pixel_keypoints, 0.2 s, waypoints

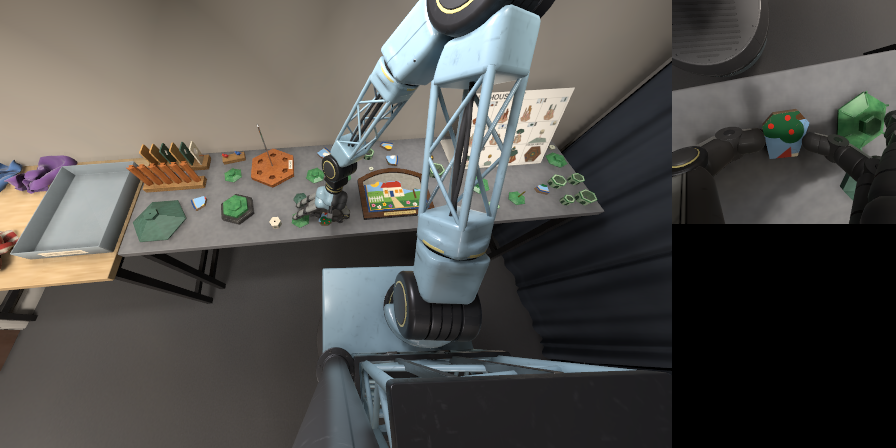R -40 -23 903, -18 56 81, -98 -20 -8, 40, tips 0 -33 158, 30 118 163, 0 30 160, -30 118 163. Base. Head -2 63. Camera 804, 0 -45 -89

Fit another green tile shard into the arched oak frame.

R494459489494490490484487491t500503499i500492506m500496499r500492506 E501500
